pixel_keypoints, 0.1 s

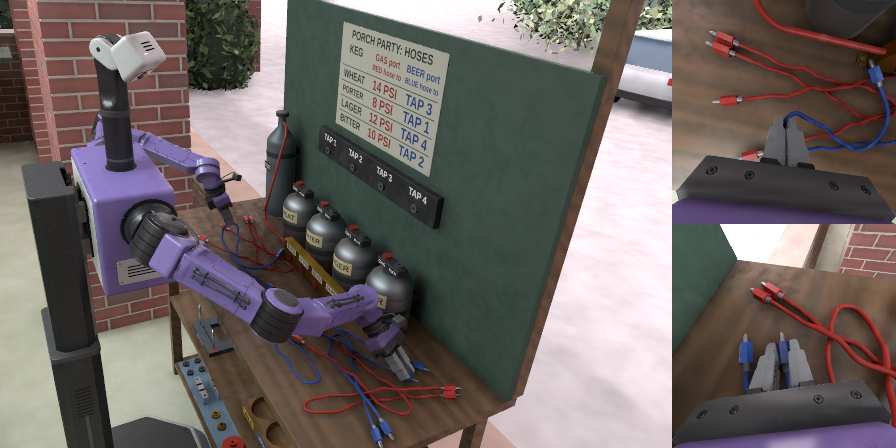R 177 376 1416, 54 84 0, -54 34 -77, 18. L -370 -11 1927, 22 78 59, 50 43 -75, 6. Base. Camera 984, 8 -89 -45

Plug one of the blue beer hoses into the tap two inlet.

R543660500570716495567722505 L377465518389506520388504516 B500500500
